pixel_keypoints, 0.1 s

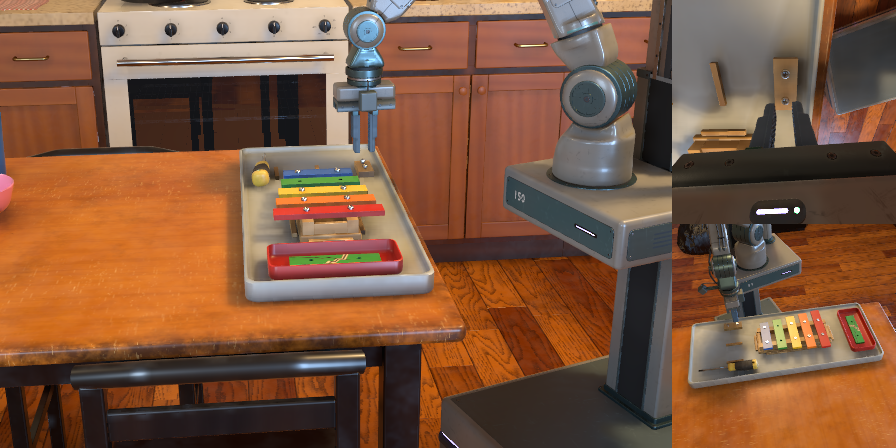R 54 -150 1912, 1 93 36, 98 -7 17, 18. Camera 630, -1 -93 -36

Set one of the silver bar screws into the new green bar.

R528299502518392500536390503
